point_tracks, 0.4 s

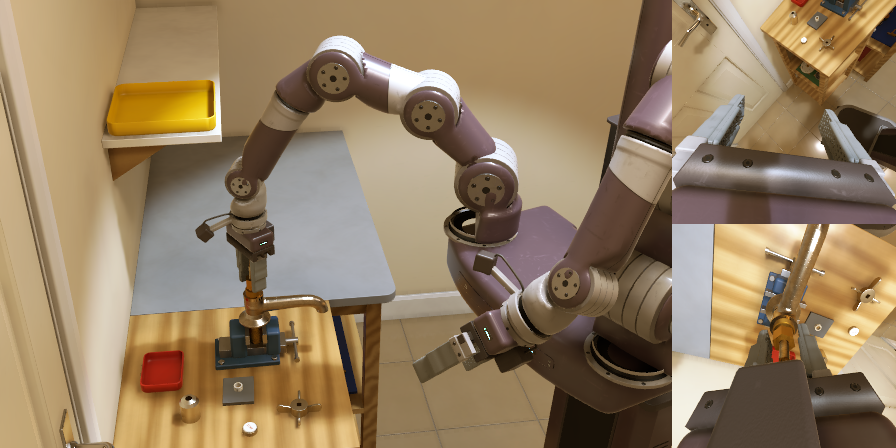R -162 108 1569, 0 86 52, 61 41 -68, 35. L 150 187 1082, -63 51 59, 68 -2 73, 94. Base. Camera 1871, 0 -86 -52
0: (248.1, 225.5, 1.507)
1: (244.0, 271.9, 1.587)
2: (259.4, 284.9, 1.550)
10: (514.8, 324.0, 1.011)
11: (470.7, 356.7, 1.124)
12: (421.3, 369.0, 1.041)
base: (0.000, 0.000, 0.000)

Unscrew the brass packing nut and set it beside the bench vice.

0: (248.1, 225.6, 1.507)
1: (248.8, 276.0, 1.576)
2: (254.4, 280.8, 1.562)
10: (514.7, 324.0, 1.011)
11: (470.6, 356.7, 1.124)
12: (421.2, 368.8, 1.041)
